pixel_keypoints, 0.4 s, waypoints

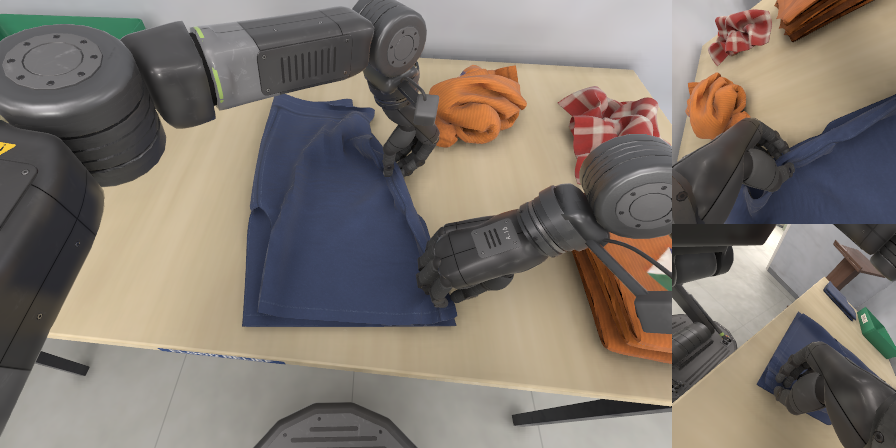R 149 93 429, 0 56 83, -100 5 -4, 5, tips 15 38 123, 21 58 125, 4 59 125, -13 59 121, -28 60 109. L 97 -90 553, -30 61 74, -91 7 -42, 5, tips 16 -38 123, 21 -58 125, 4 -58 125, -12 -59 122, -28 -59 109. Base. Head -1 46. Camera 440, 0 -56 -83

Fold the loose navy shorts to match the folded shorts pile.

R656538501634604502604606500t500488501i500508500m500508500r500508500l500508500 L600325500553417493574417506t499512501i500491500m500491500r500491500l500490500 B500500500
